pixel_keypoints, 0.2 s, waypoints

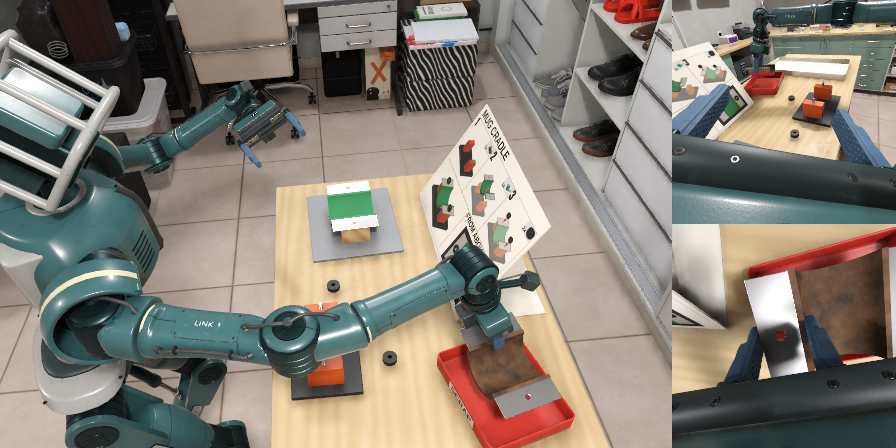R 284 198 1038, 33 61 72, 32 65 -69, 44. L -128 -174 1262, 51 62 -60, -80 59 -7, 110. Base. Camera 997, -6 -72 -69

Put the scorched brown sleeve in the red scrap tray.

R642608501645642497659676503 L420342500419408500466357500 B500500500
